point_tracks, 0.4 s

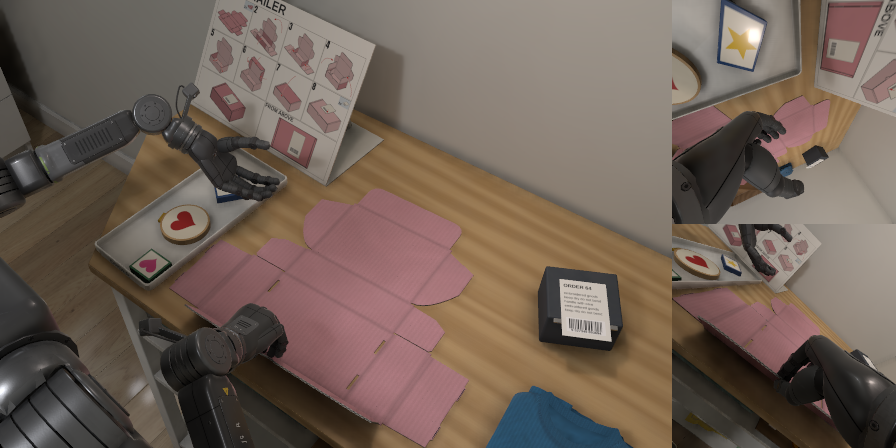R -129 198 1168, 10 53 84, 47 -77 43, 0, tips 16 38 124, 18 51 125, 5 51 125, -13 48 122, -28 49 109. L -125 -108 1324, 96 13 -26, -10 -69 -72, 78, tips 15 0 124, 21 -93 125, 4 -93 125, -12 -94 122, -27 -91 108. Base. Camera 1047, -1 -68 -74
0: (239.1, 313.9, 1.067)
1: (251.8, 351.0, 1.163)
2: (258.2, 340.5, 1.172)
3: (0.016, 0.038, 0.124)
4: (0.018, 0.051, 0.125)
5: (0.005, 0.051, 0.125)
6: (-0.013, 0.048, 0.122)
7: (-0.028, 0.049, 0.109)
10: (206.6, 157.3, 1.355)
11: (261.8, 143.5, 1.289)
12: (270.9, 183.6, 1.359)
13: (0.015, 0.000, 0.124)
14: (0.021, -0.093, 0.125)
15: (0.004, -0.093, 0.125)
16: (-0.012, -0.094, 0.122)
17: (-0.027, -0.091, 0.108)
base: (0.000, 0.000, 0.000)

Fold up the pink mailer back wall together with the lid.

0: (242.0, 315.4, 1.068)
1: (254.5, 352.5, 1.164)
2: (261.1, 342.1, 1.173)
3: (0.020, 0.069, 0.108)
4: (0.019, 0.032, 0.116)
5: (0.005, 0.041, 0.120)
6: (-0.012, 0.044, 0.120)
7: (-0.028, 0.050, 0.109)
10: (207.6, 157.1, 1.355)
11: (262.9, 143.2, 1.289)
12: (271.9, 183.4, 1.359)
15: (0.004, -0.094, 0.125)
16: (-0.012, -0.093, 0.122)
17: (-0.028, -0.094, 0.107)
